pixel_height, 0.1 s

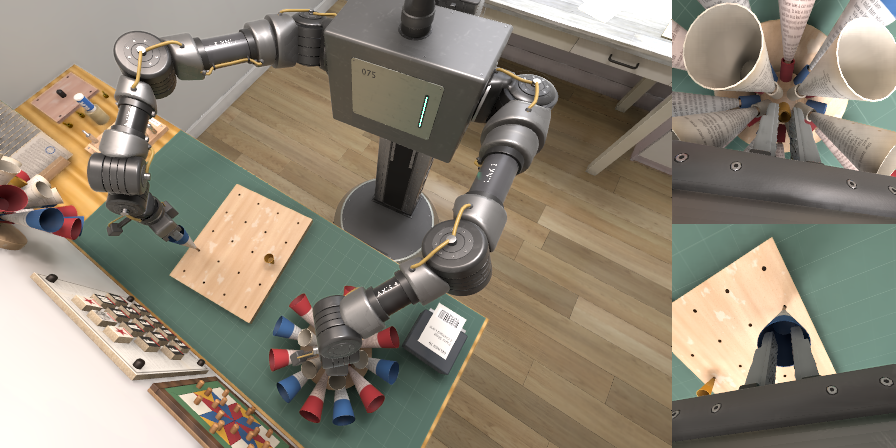R -493 766 318, -4 100 -4, -73 0 68, 17. L -62 842 26, -10 99 0, -3 0 100, 14. Base. Camera 925, -6 91 40, 100 7 0

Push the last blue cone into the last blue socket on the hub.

R177230190497508497503 L334348081500500500496 B500500500
